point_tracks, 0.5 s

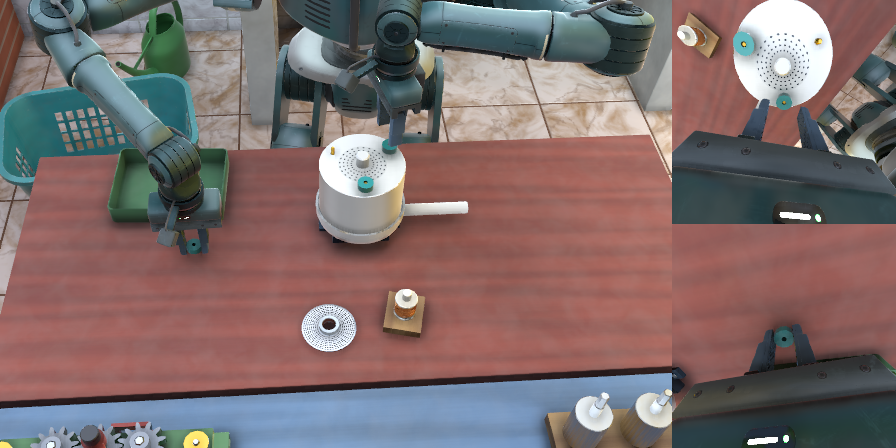R -241 37 1273, -1 61 79, -100 7 -7, 25. L 86 -153 1200, -1 63 78, -32 -74 60, 40. Base. Camera 1053, 1 -62 -78
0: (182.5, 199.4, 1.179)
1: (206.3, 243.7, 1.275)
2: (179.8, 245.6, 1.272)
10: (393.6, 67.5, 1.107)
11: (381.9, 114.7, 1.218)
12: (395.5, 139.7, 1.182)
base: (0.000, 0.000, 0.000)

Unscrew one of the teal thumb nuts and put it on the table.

0: (181.6, 208.3, 1.194)
1: (209.9, 251.5, 1.291)
2: (174.3, 253.6, 1.287)
10: (393.9, 67.6, 1.107)
11: (382.1, 114.8, 1.218)
12: (395.8, 139.7, 1.182)
